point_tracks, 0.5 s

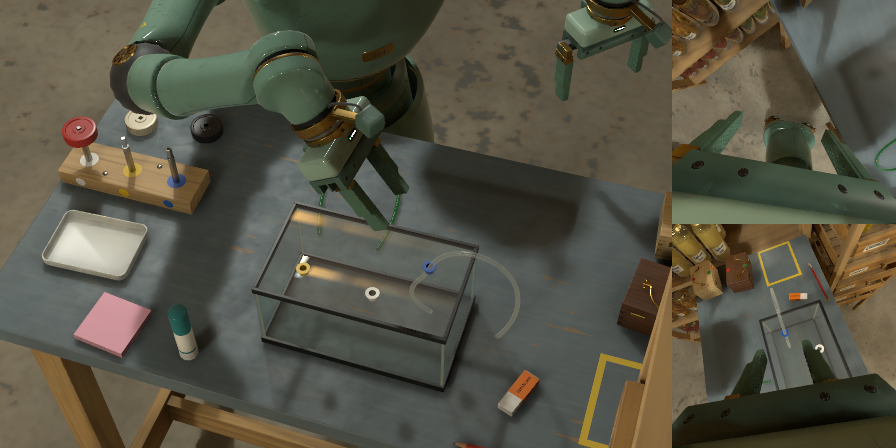R 61 -25 1334, 56 68 47, -43 72 -55, 50. L 371 -209 1581, 6 62 78, -90 36 -23, 110. Camera 1245, -6 -63 -78
0: (329.6, 128.7, 1.277)
1: (397.7, 181.0, 1.353)
2: (374.1, 222.8, 1.315)
10: (609.4, 9.4, 1.488)
11: (558.5, 90.6, 1.567)
12: (636.7, 59.9, 1.596)

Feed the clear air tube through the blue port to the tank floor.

0: (328.2, 123.0, 1.270)
1: (393.3, 176.7, 1.349)
2: (369.5, 218.4, 1.311)
10: (609.5, 9.4, 1.488)
11: (558.5, 90.6, 1.567)
12: (636.8, 59.9, 1.596)
